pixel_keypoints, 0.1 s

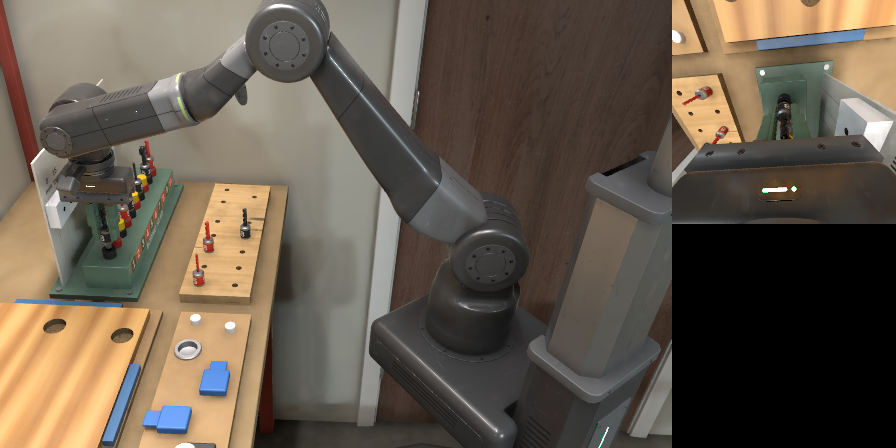R -398 14 1101, -5 83 56, -100 -4 -2, 19. Camera 1615, 5 -82 -56

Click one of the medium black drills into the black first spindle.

R260429505277518505266517505
